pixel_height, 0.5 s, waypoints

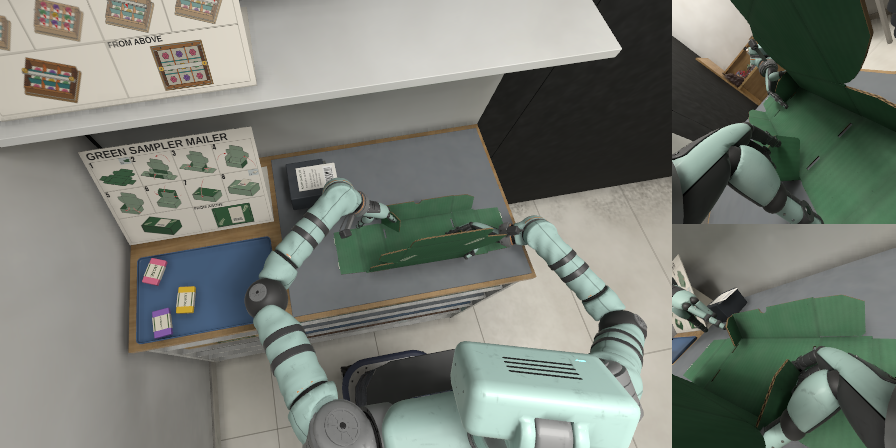R 342 1023 356, -78 39 -48, -33 40 86, 58, tips 16 -8 103, 14 88 104, 5 37 62. L 112 985 407, 3 100 1, -99 4 -16, 62, tips 13 10 103, 13 -91 103, 5 -37 62. Base. Camera 1060, 0 93 38, 100 0 0

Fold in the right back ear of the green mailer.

R456245027495500496504t501502500i477512487 L354241093499539485499t500500500i499501501m500501500
